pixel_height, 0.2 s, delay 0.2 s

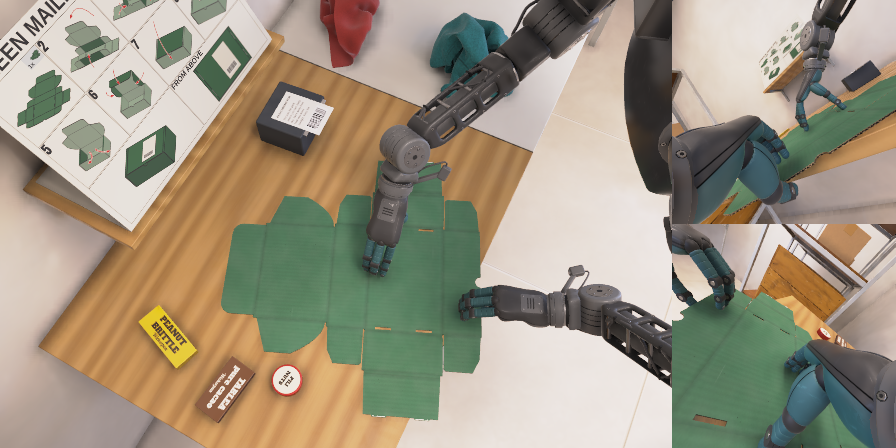R 63 1123 474, -2 100 -3, -33 -3 -94, 96, tips 15 -13 123, 21 106 124, 4 107 126, -13 107 122. L 224 1127 344, -63 78 6, 77 63 -6, 37, tips 15 -21 124, 21 -73 126, 4 -73 125, -12 -74 122. Base. Camera 1138, -4 91 42, 100 4 0

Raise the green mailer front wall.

R388246007502500499493t499507501i500500500m499501500r500500500 L472303034501500516501t500500500i500500500r500499500 B500500500
